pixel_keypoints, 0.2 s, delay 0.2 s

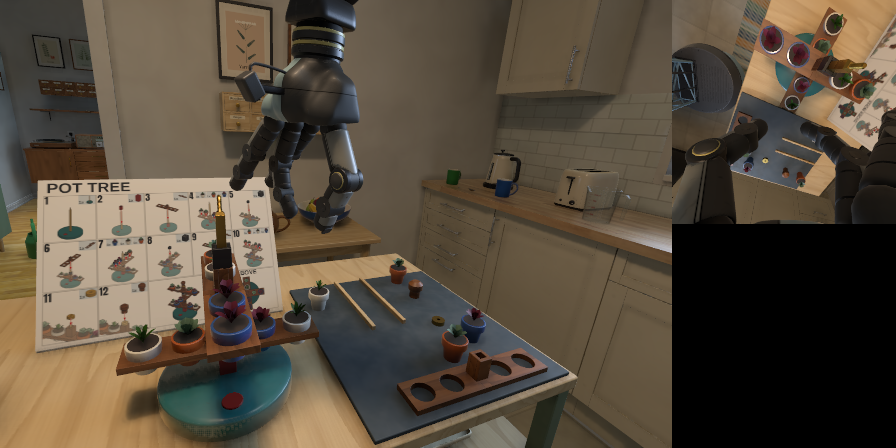R -39 -21 441, -10 95 30, -70 -28 66, 44, tips 0 -34 175, 30 123 158, 0 33 178, -30 123 158. Camera 399, 5 -95 -29

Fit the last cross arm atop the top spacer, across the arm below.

R537362537547506552507493512t500500500i500501499m500500500r500501499
